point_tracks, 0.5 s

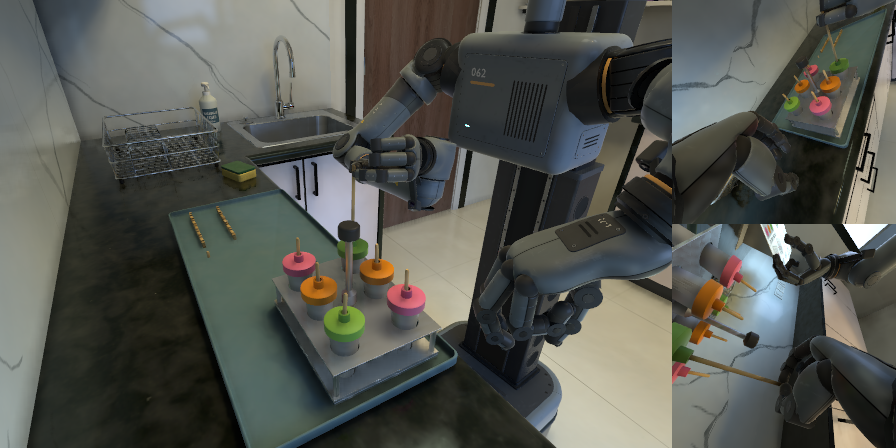R 23 -80 553, -96 7 -27, 27 12 -95, 0, tips 17 38 107, 24 52 109, 6 44 66, -13 42 58. L 186 101 370, 2 88 48, 99 4 -11, 30, tips 16 -23 124, 26 -70 124, 6 -70 124, -13 -40 66. Base. Camera 428, -2 -88 -48
0: (425.1, 165.2, 0.585)
1: (348.6, 168.0, 0.563)
2: (352.9, 167.8, 0.544)
3: (0.017, 0.038, 0.107)
4: (0.024, 0.052, 0.109)
5: (0.006, 0.044, 0.066)
6: (-0.013, 0.042, 0.058)
10: (560.7, 218.6, 0.312)
11: (554.7, 329.6, 0.367)
12: (500.4, 325.9, 0.373)
13: (0.016, -0.023, 0.124)
14: (0.026, -0.070, 0.124)
15: (0.006, -0.070, 0.124)
16: (-0.013, -0.040, 0.066)
base: (0.000, 0.000, 0.000)

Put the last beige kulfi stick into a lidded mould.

0: (423.0, 186.2, 0.602)
1: (348.7, 199.9, 0.587)
2: (352.2, 200.7, 0.568)
3: (0.018, 0.041, 0.106)
4: (0.024, 0.049, 0.107)
5: (0.006, 0.044, 0.065)
10: (560.6, 218.6, 0.312)
11: (555.0, 329.7, 0.367)
12: (500.0, 325.9, 0.373)
14: (0.025, -0.070, 0.124)
